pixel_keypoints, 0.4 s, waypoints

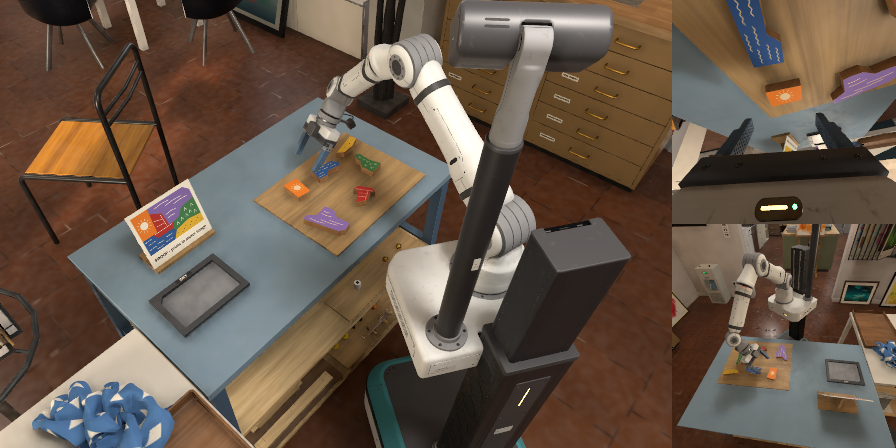R -85 -195 1552, -45 81 37, 55 58 -60, 89. Base. Camera 1138, 0 -67 -74

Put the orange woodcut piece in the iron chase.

R479363504453402501473430506 B500500500
